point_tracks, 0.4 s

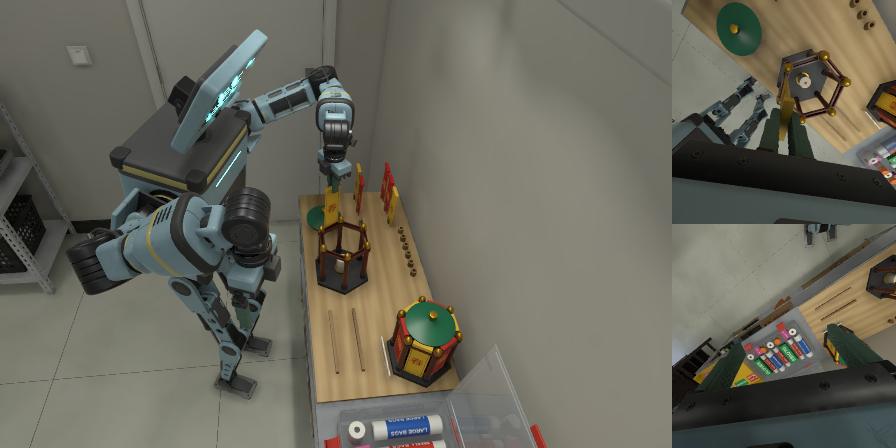R -146 134 809, -5 70 72, 25 -69 68, 110. L -9 -117 1370, -4 69 72, 60 59 -54, 12. Base. Camera 1273, 4 -70 -72
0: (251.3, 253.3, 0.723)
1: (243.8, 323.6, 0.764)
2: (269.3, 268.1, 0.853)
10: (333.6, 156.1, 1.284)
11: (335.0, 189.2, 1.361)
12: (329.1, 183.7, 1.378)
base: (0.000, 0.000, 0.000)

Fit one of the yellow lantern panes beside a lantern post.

0: (251.5, 253.4, 0.723)
1: (243.9, 323.7, 0.765)
2: (269.5, 268.3, 0.853)
10: (333.2, 159.0, 1.291)
11: (333.9, 190.7, 1.372)
12: (330.2, 187.2, 1.383)
